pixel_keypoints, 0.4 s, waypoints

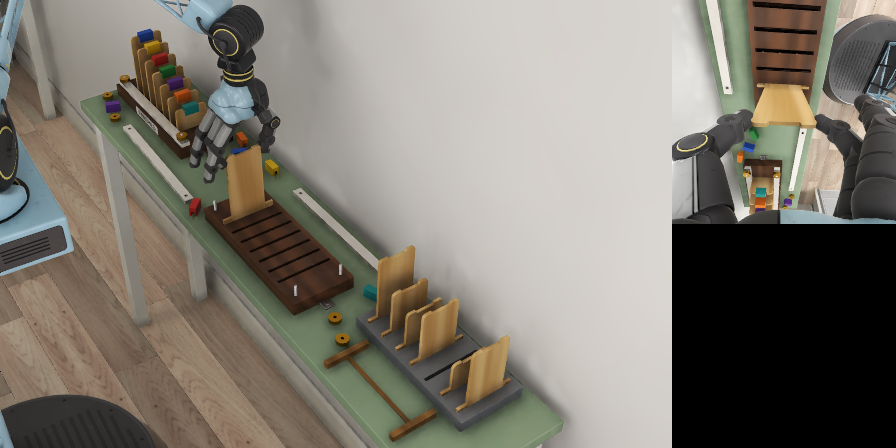R -193 -149 1897, -2 76 66, -82 36 -44, 76, tips 0 -51 176, 30 95 176, 0 48 178, -30 95 176. Base. Camera 1284, 0 -77 -63

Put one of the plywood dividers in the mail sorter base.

R404326504423388502390407506t500522497i500500500m500467494r500500500 B500500500
